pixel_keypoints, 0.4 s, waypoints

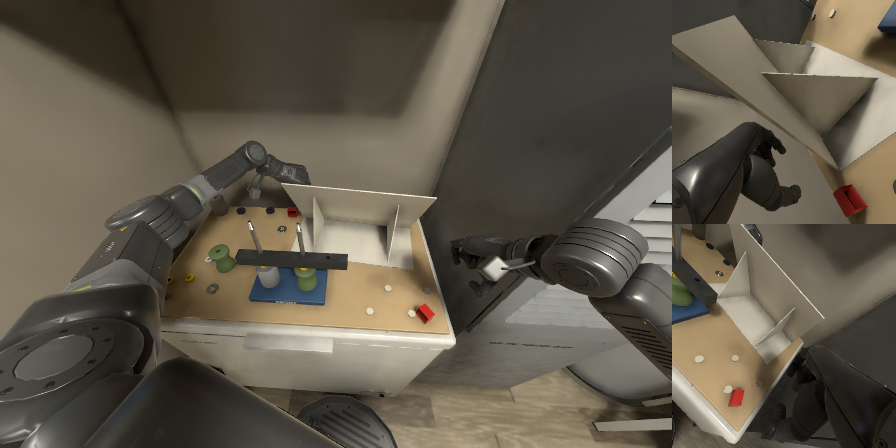R 269 109 474, 0 72 70, -17 -69 71, 26, tips 16 18 107, 17 75 108, 6 43 74, -10 40 66, -21 39 60. L -125 -116 803, 6 27 96, -100 -5 8, 32, tips 15 -14 125, 15 -79 126, 6 -43 74, -10 -40 66, -22 -39 60. Base. Head 23 44. Camera 1482, 0 -72 -70

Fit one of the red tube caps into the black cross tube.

R652518500632591495618560504t500500500i500500500m500500500r500500500l500500500 L451451615450471595461469604t500500500i500500500r500500501l500500500
